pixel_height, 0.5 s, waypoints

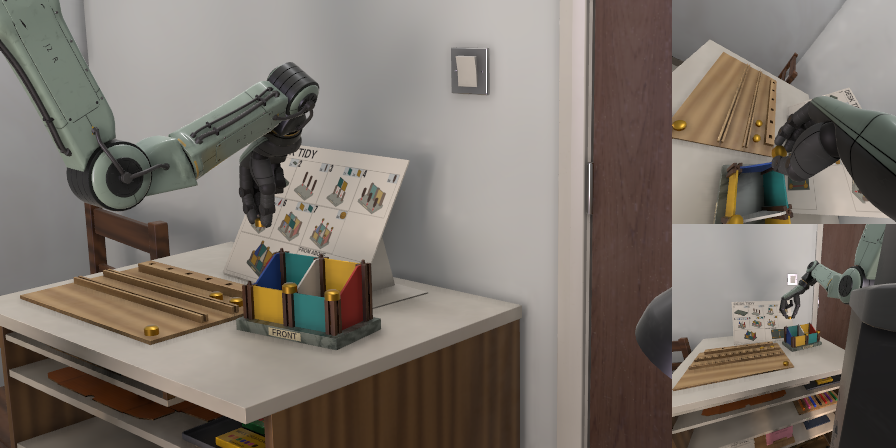R -144 384 1872, 0 100 3, -40 -3 92, 17, tips 20 38 148, 31 74 150, 8 73 150, -14 52 67. Base. Camera 581, -1 21 98, 100 4 0

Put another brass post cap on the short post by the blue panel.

R237248151500500501485t502517495i498490497m499492497r500500500 B500500500
